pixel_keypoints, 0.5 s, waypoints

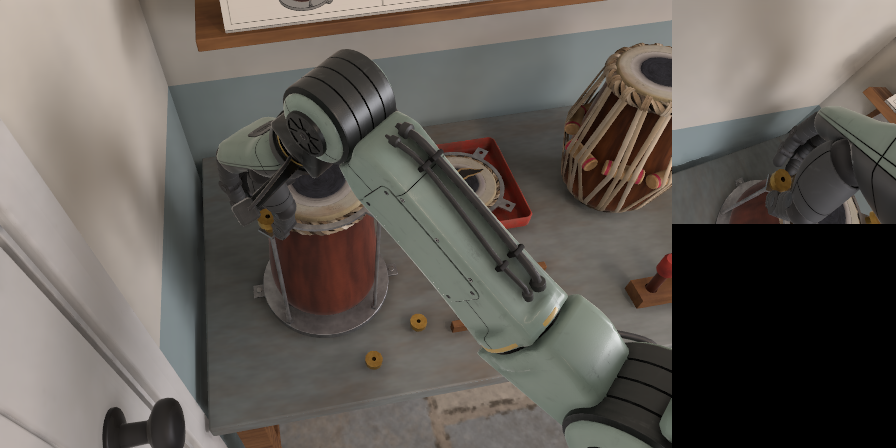R -85 -10 652, 4 61 79, -68 -56 47, 31, tips 19 31 148, 31 80 150, 8 81 150, -13 49 80. Base. Camera 795, -3 -61 -79

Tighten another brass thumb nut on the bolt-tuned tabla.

R415379498449499502413472495t500500500i500500500m499500500r500500500 B500500500
